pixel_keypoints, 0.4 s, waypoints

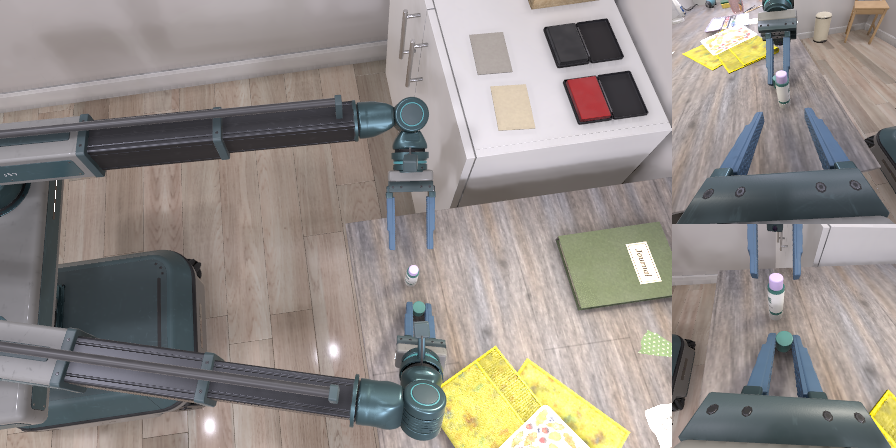R 154 159 1016, 11 -49 87, 99 8 -8, 23. L 142 36 1039, 3 99 11, -100 2 4, 60. Camera 1018, -4 -39 -92

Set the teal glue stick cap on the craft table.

R583692501562623502600629499 L573433500
